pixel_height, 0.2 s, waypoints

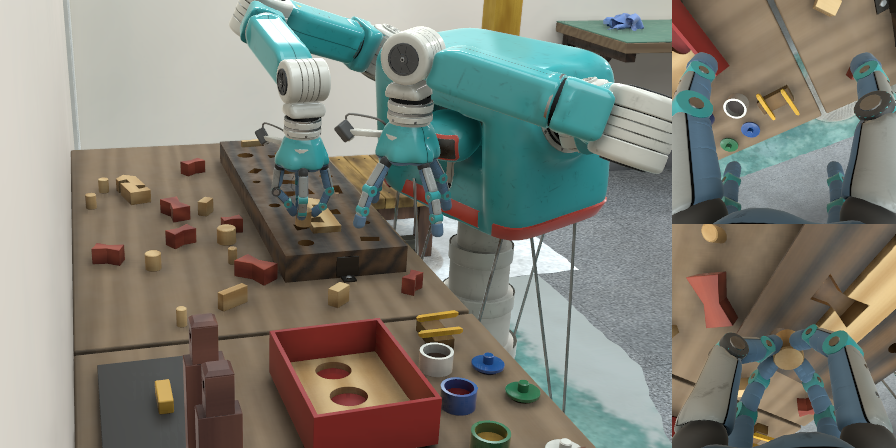R -43 499 1363, 0 100 1, 99 0 10, 19, tips 0 -11 122, 16 0 122, 0 21 123, -15 0 122. L 105 416 1142, 0 100 0, -53 0 85, 126, tips 0 73 123, 73 0 123, 0 -73 123, -73 0 123. Base. Camera 599, 1 36 93, 100 -3 0

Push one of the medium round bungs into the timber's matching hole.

R305211100500498500485t500527479i461503465m500457461r540503463 L403210182500500500500 B500500500
